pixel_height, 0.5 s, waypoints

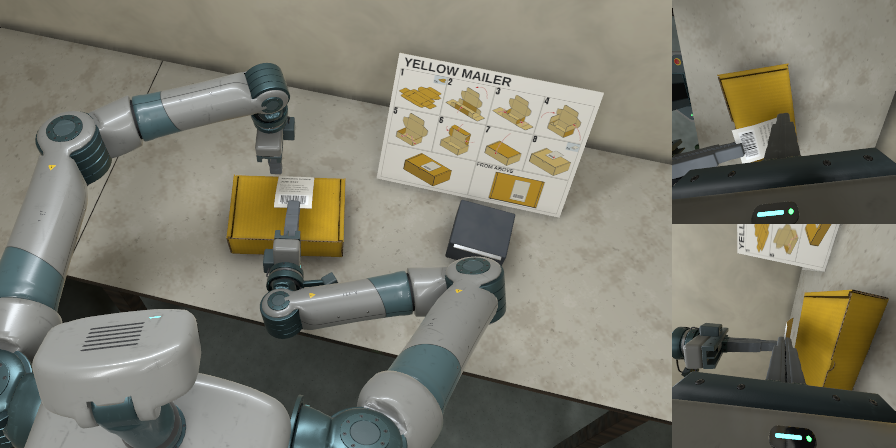R -76 1244 685, 4 26 96, -1 97 -26, 0. L -116 1246 782, 0 100 0, 3 0 100, 0. Base. Camera 1396, 1 89 46, 100 -1 0

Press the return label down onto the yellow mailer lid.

R294222110500500500499 L294184111500500499500 B500500500
